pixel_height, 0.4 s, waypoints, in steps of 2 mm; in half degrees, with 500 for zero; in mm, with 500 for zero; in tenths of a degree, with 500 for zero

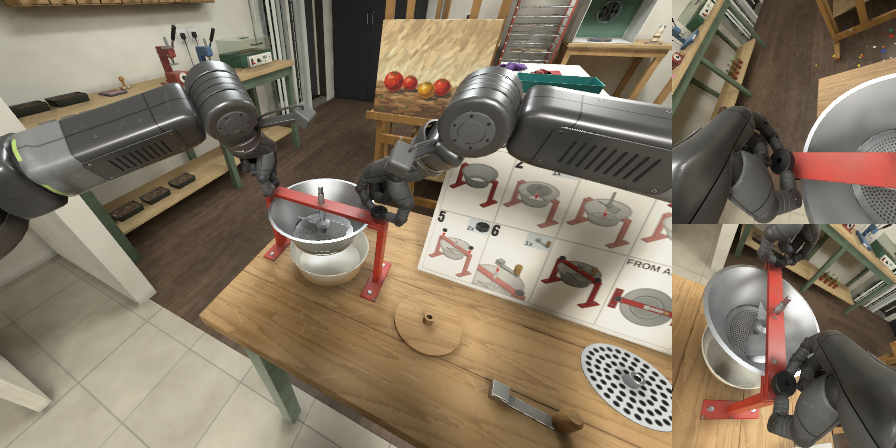R 71 288 354, 0 100 -1, -64 0 77, 12, tips 16 28 106, 17 66 107, 6 43 69, -10 40 61, -21 40 55. L -139 288 454, 0 100 0, 7 0 -100, 11, tips 18 -28 106, 18 -64 106, 6 -43 69, -10 -40 61, -21 -40 55. Base. Camera 1277, -2 65 76, 100 2 0

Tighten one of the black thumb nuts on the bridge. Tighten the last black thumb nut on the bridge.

R380217495500593499488t502506498i501494498m500500495r500500497l500500497 L271187495500594500489t500492497i501506498m500500495r500500497l500499497 B500500500
